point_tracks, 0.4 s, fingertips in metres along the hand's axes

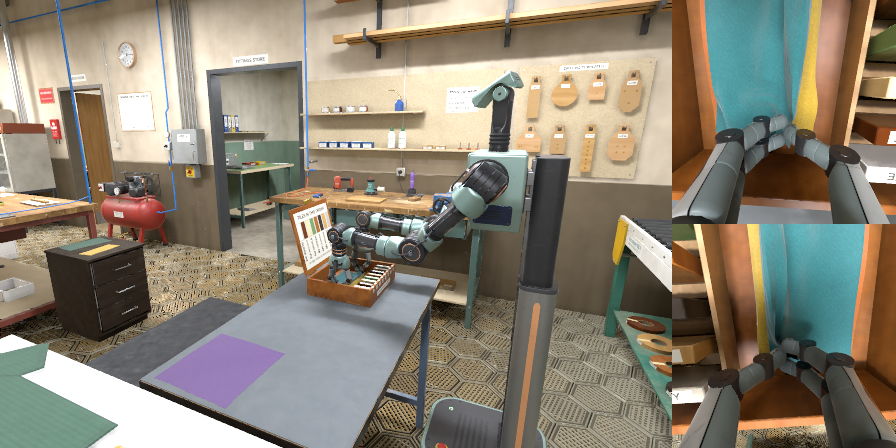R 111 207 1714, -8 99 14, -90 -13 41, 0, tips 0 -6 143, 12 5 145, -12 1 143. L 17 255 1526, 3 93 36, 90 13 -41, 0, tips 0 8 143, 12 -4 145, -12 -5 145. Base. Camera 1458, 0 -97 -24
0: (361.3, 242.4, 1.696)
1: (361.0, 268.2, 1.709)
2: (357.0, 267.4, 1.718)
3 thumb: (0.000, -0.006, 0.143)
4 index: (0.012, 0.005, 0.145)
5 middle: (-0.012, 0.001, 0.143)
10: (338.4, 258.8, 1.483)
11: (341.2, 285.5, 1.522)
12: (336.8, 284.5, 1.530)
13 thumb: (0.000, 0.008, 0.143)
14 index: (0.012, -0.004, 0.145)
15 middle: (-0.012, -0.005, 0.145)
base: (0.000, 0.000, 0.000)

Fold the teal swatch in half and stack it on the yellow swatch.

0: (362.0, 243.8, 1.696)
1: (362.0, 269.6, 1.708)
2: (358.0, 268.8, 1.717)
3 thumb: (0.000, -0.001, 0.140)
4 index: (0.012, -0.002, 0.142)
5 middle: (-0.012, 0.000, 0.142)
10: (339.0, 260.1, 1.483)
11: (342.3, 286.8, 1.521)
12: (337.9, 285.9, 1.529)
13 thumb: (0.000, 0.000, 0.140)
14 index: (0.012, 0.002, 0.142)
15 middle: (-0.012, 0.001, 0.143)
